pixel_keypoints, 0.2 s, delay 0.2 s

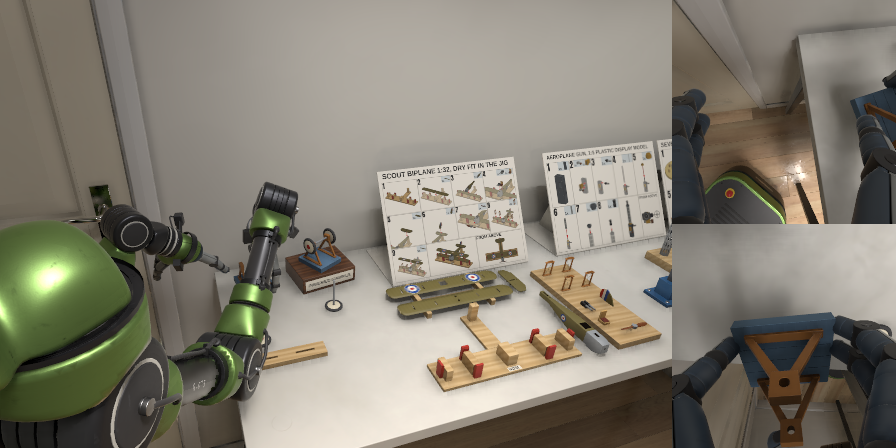R -177 127 1133, -9 90 44, 48 42 -77, 78, tips 0 -47 145, 12 47 146, -12 47 146. L -329 104 1078, -7 45 89, 99 -4 10, 126, tips 0 75 146, 12 -74 146, -12 -74 147. Base. Camera 728, 2 -88 -47

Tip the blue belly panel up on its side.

R427468448421520458439547475t500526497i500476498m500476498 L344535500388566500322570500t500496500i500505500m500504500 B500500500
